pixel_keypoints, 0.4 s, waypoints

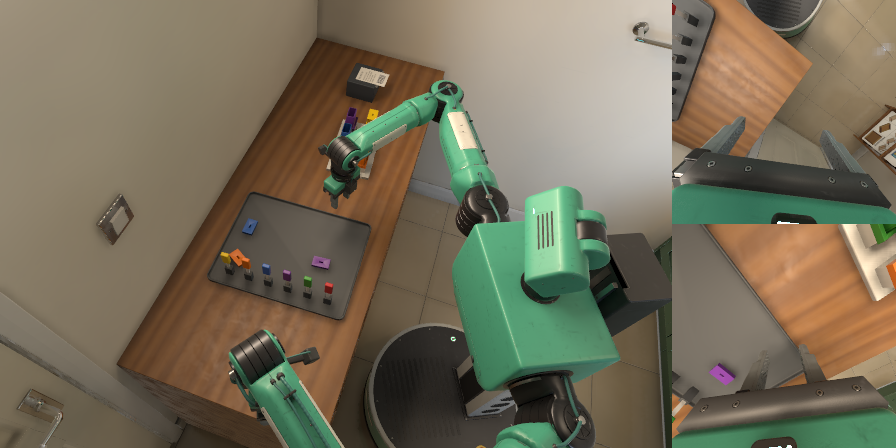R 14 -75 1397, -4 55 83, 67 -61 43, 44. L -140 332 921, -6 55 84, 11 84 -54, 110. Base. Camera 2052, 6 -55 -84

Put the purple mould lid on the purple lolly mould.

R495469464489516465498492469 L425720500431796500429697500 B500500500
